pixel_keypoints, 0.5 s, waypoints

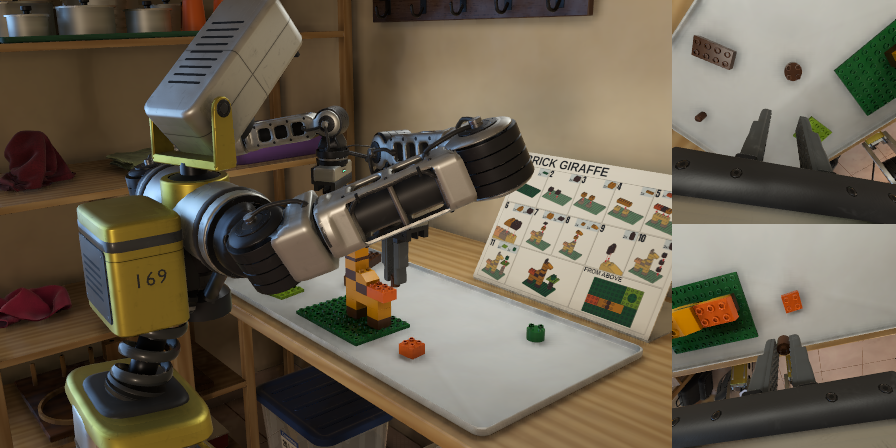R 98 84 1176, 3 96 27, 59 20 -78, 14. L -3 -11 1520, 3 96 27, -33 26 -91, 30. Base. Camera 549, -3 -96 -27

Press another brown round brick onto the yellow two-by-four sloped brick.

R525407574523505567531508577 L486427576488507575488498574 B500500500
